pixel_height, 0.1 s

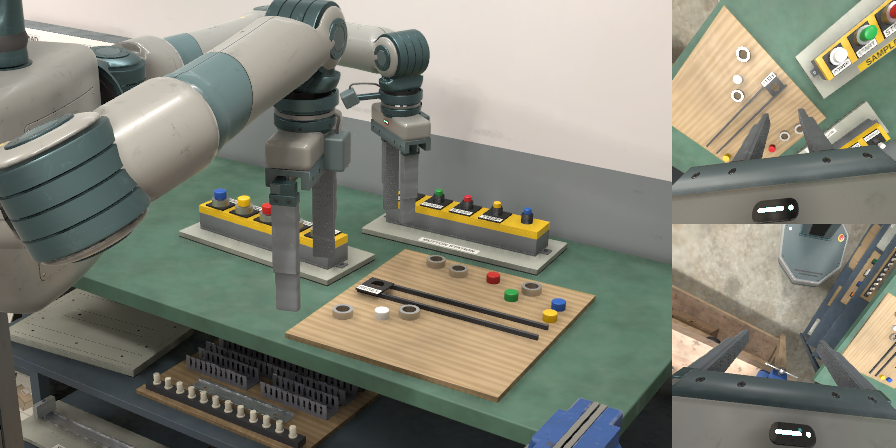R -33 508 1100, 0 100 0, 25 0 97, 128. L 101 678 1710, 0 100 1, -37 -1 93, 53. Base. Camera 820, 0 38 92, 100 0 0

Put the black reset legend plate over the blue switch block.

R306270311500500500500 L388212140499474500500 B500500500
